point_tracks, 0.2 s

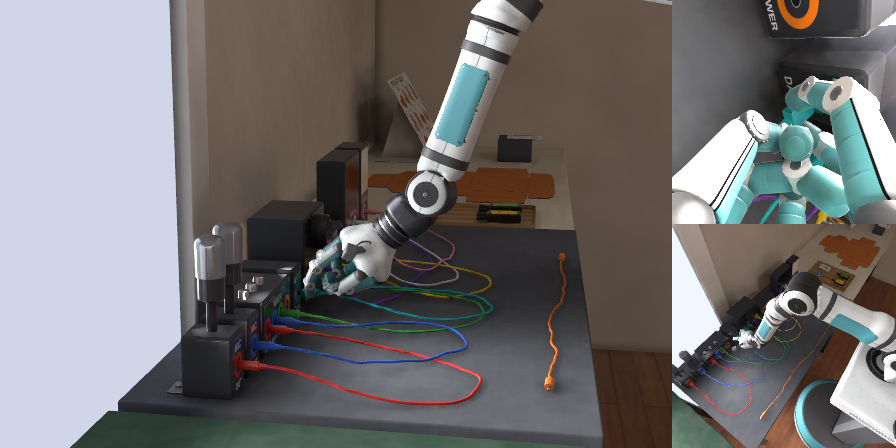R -25 115 1720, -70 65 30, -6 -48 88, 21, tips 0 17 121, 18 -10 145, 6 17 144, 17 -12 100, 23 8 78. Base. Camera 519, 0 -98 -21
0: (371.5, 246.3, 1.683)
1: (320.1, 300.2, 1.702)
2: (318.9, 286.7, 1.738)
3: (0.000, 0.017, 0.121)
4: (0.018, -0.010, 0.145)
5: (0.006, 0.017, 0.144)
6: (0.017, -0.012, 0.100)
7: (0.023, 0.008, 0.078)
base: (0.000, 0.000, 0.000)

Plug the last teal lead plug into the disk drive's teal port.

0: (372.1, 246.5, 1.683)
1: (320.8, 301.1, 1.700)
2: (319.4, 286.1, 1.740)
3: (0.000, 0.028, 0.100)
4: (0.011, 0.007, 0.138)
5: (0.013, 0.002, 0.139)
6: (0.012, -0.017, 0.094)
7: (0.020, 0.007, 0.094)
